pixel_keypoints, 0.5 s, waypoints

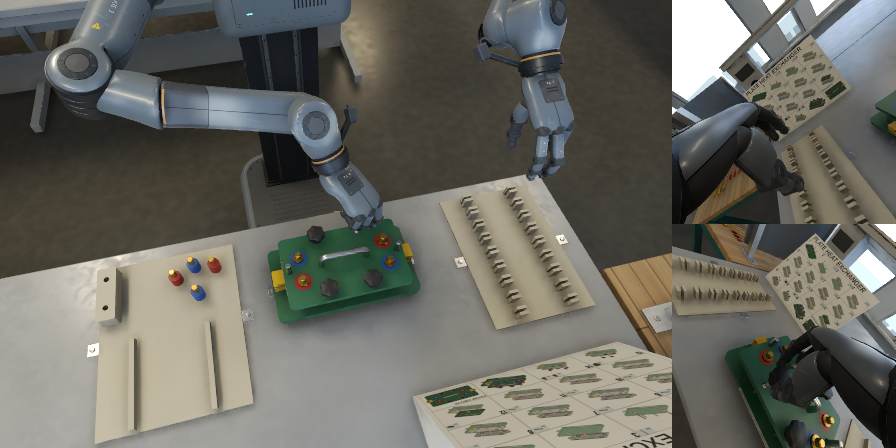R 43 -9 801, -2 51 86, 70 62 -36, 13, tips 17 26 124, 25 66 125, 6 45 63, -14 43 57. L 333 -120 736, 3 66 75, -25 -72 64, 67, tips 16 -5 124, 27 -88 125, 6 -88 125, -13 -40 67. Base. Camera 803, 2 -52 -86

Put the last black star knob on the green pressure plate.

R524438517516488512524498518t503516496i499484495m500500500r500500500 L711308500t500500500i500500500m500500500r500500500 B500500500
